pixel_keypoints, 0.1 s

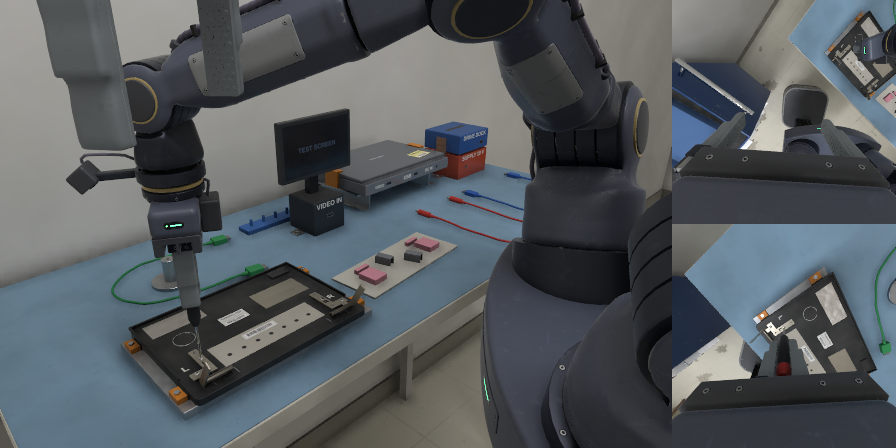R -167 77 603, 2 91 40, -23 -39 89, 15. L -80 -66 264, 3 91 40, 21 -40 89, 110. Base. Camera 435, -2 -91 -40

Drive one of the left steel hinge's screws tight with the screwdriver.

R339449498355602510353590487 L298059500391275500261347499 B500500500
